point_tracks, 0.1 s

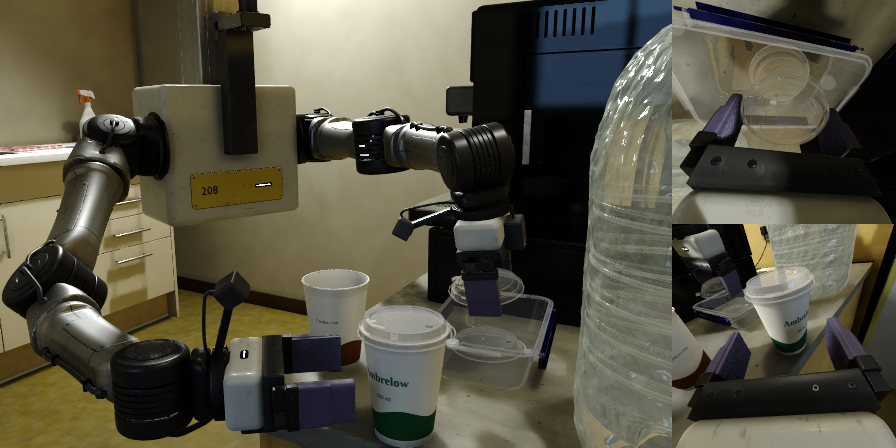R -1 148 568, 99 -4 11, 12 20 -97, 94. L 200 82 747, 19 94 29, 39 -35 86, 91. Base. Camera 1086, -2 -98 -20
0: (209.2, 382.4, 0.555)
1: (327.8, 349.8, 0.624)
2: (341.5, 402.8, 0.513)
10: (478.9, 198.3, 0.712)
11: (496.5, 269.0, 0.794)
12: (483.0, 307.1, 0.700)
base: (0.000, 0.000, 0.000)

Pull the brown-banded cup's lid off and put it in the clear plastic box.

0: (241.2, 379.5, 0.557)
1: (355.4, 347.6, 0.626)
2: (375.3, 398.2, 0.518)
10: (478.8, 216.7, 0.717)
11: (496.1, 286.3, 0.796)
12: (483.6, 323.5, 0.707)
